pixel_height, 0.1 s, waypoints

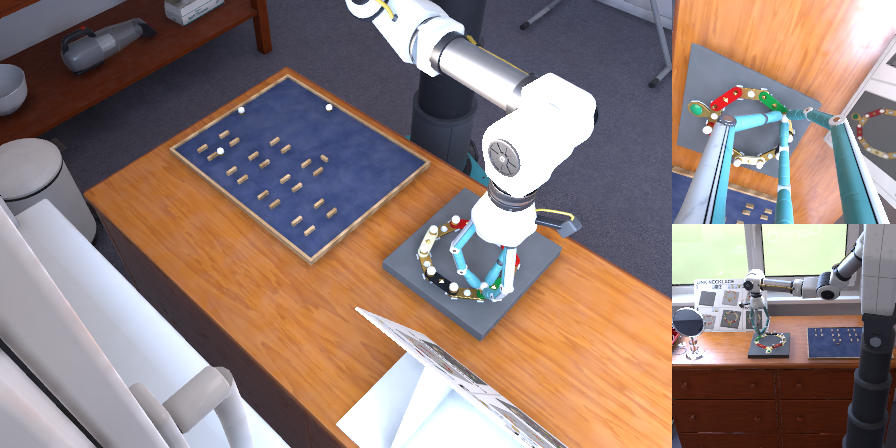R 205 782 512, 0 100 0, -76 0 -65, 8, tips 0 -10 199, 10 5 199, -9 5 200. Base. Camera 837, -2 78 63, 100 3 0

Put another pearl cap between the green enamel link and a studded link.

R483285049500500500492t500508497i488494495m511493495 B500499500
